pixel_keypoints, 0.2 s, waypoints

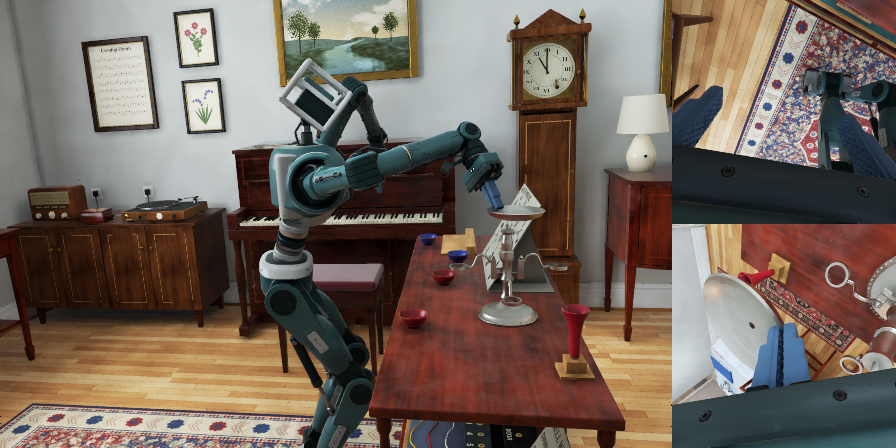R 393 -45 1388, 27 87 -41, -24 48 85, 3. L 172 -145 2289, 6 98 20, -1 20 -98, 110. Base. Camera 592, -6 -98 -21

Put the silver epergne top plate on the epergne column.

R635404536657459543654464538 L540400500 B500500500
